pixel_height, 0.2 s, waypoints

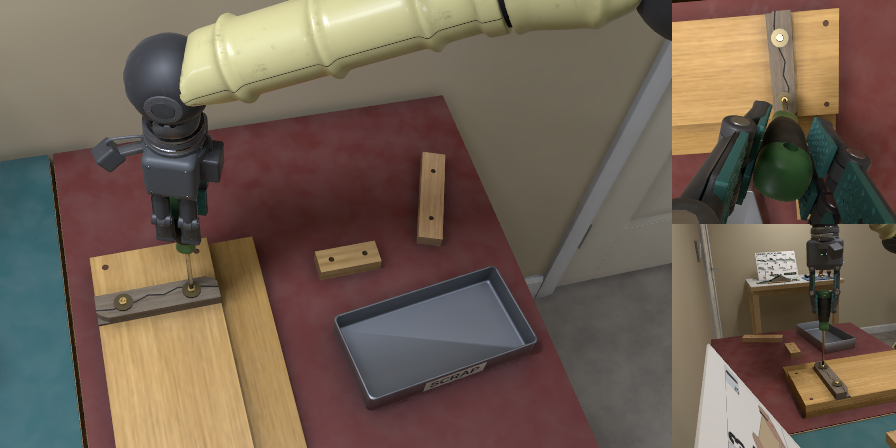R -111 871 604, -1 100 0, 10 0 99, 31. Base. Camera 1099, 7 82 57, 100 -8 0

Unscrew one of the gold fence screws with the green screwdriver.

R182217222500448500469
